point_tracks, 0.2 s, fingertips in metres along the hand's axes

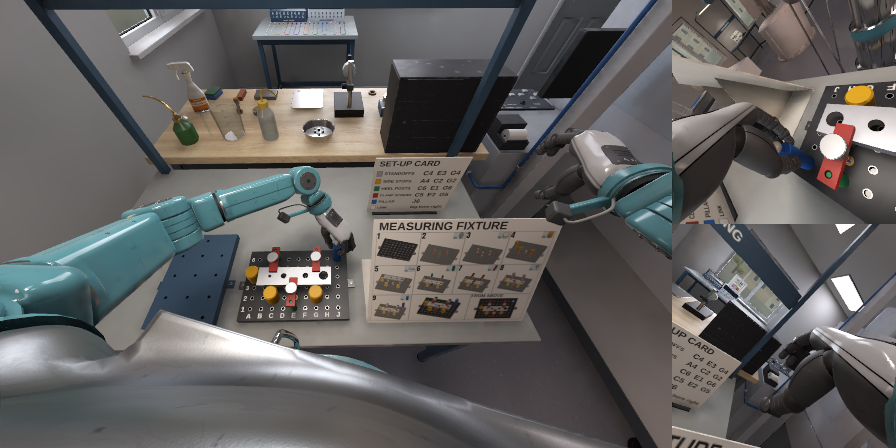R 378 -94 413, 14 6 99, 20 -98 3, 65, tips 15 6 125, 24 87 125, 7 87 126. L 2 67 658, 0 59 81, -86 -42 30, 17, tips 17 -30 125, 24 -62 125, 6 -64 126. Base. Head 14 53. Camera 660, 0 -60 -80
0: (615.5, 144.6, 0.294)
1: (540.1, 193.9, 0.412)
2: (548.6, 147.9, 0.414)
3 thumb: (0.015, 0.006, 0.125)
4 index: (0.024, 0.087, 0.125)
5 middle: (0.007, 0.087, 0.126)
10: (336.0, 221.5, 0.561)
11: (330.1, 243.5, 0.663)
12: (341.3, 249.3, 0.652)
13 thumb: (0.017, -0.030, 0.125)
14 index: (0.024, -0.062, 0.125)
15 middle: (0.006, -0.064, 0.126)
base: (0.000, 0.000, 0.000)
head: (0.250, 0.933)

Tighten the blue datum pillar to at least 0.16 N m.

0: (616.1, 144.6, 0.294)
1: (540.4, 194.1, 0.412)
2: (549.0, 147.8, 0.414)
4 index: (0.024, 0.086, 0.125)
10: (336.8, 220.6, 0.561)
11: (334.3, 243.0, 0.663)
12: (338.4, 248.9, 0.652)
13 thumb: (0.016, -0.048, 0.120)
14 index: (0.023, -0.056, 0.123)
15 middle: (0.006, -0.054, 0.122)
